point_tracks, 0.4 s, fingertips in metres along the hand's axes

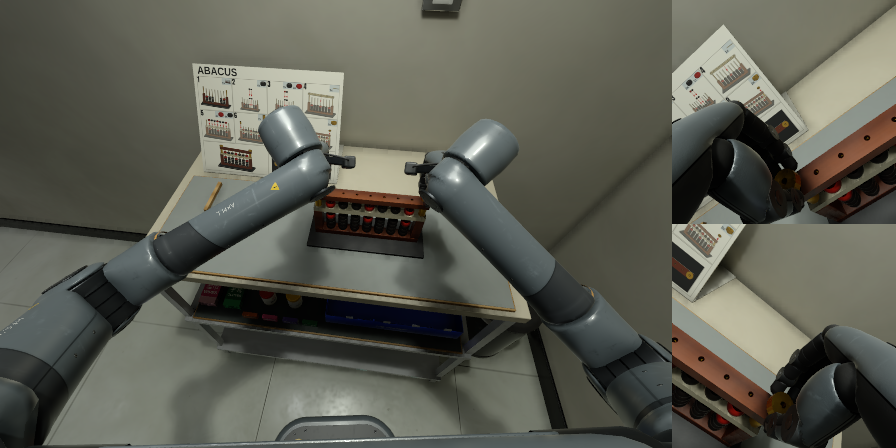R 193 -64 626, -1 61 79, 11 -79 61, 18, tips 16 27 124, 25 62 126, 6 61 124, -14 43 56. L -38 -88 644, 0 61 79, -12 79 -61, 18, tips 17 -27 124, 25 -61 125, 6 -63 125, -14 -42 57. Camera 634, 0 -62 -79
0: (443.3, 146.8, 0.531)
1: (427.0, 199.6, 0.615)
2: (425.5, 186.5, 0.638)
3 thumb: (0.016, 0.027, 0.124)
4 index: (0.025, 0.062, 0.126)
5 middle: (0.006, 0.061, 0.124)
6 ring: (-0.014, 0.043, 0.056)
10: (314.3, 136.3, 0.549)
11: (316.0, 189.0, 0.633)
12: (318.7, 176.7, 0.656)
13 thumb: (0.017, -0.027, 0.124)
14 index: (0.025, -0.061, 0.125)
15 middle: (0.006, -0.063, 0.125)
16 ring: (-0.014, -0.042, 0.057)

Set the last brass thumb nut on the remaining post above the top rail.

0: (442.8, 144.8, 0.526)
1: (429.8, 199.4, 0.608)
2: (422.8, 184.1, 0.635)
3 thumb: (0.016, 0.024, 0.124)
4 index: (0.025, 0.065, 0.126)
5 middle: (0.006, 0.066, 0.125)
10: (313.8, 135.0, 0.547)
11: (316.0, 189.3, 0.628)
12: (317.9, 174.7, 0.655)
13 thumb: (0.017, -0.024, 0.124)
14 index: (0.025, -0.064, 0.125)
15 middle: (0.006, -0.066, 0.125)
16 ring: (-0.013, -0.042, 0.057)
